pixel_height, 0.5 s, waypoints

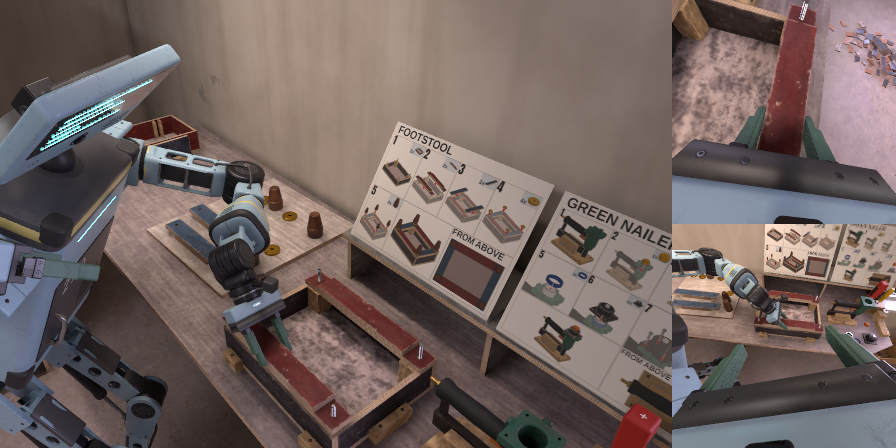R -374 459 604, 63 56 54, 76 -28 -59, 110. L -129 817 782, 41 77 -49, -77 0 -64, 50. Base. Camera 923, 0 54 84, 100 1 0

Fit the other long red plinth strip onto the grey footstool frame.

R068265464 L274357094500500500516 B500500500
